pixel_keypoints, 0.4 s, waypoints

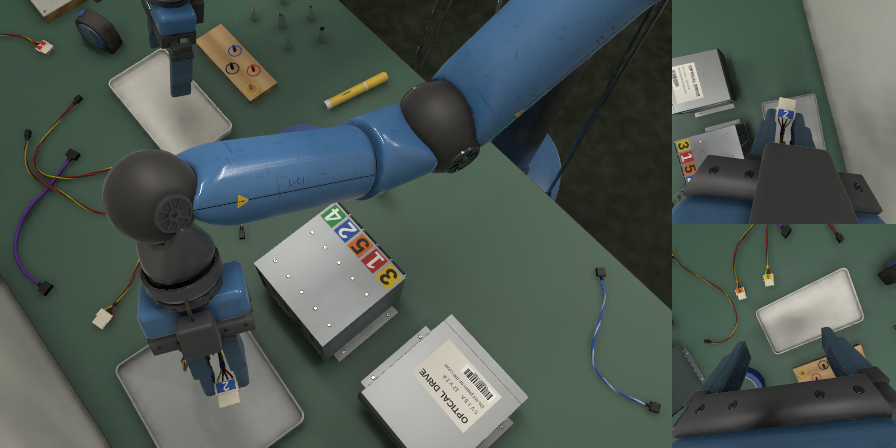R -247 -239 911, -20 54 82, -42 -80 42, 94. L -114 152 624, 14 78 61, -97 25 -9, 23. Base. Camera 903, -2 -38 -92

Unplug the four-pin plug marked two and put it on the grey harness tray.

R334164509 L357599514380727514400720511 B500500500
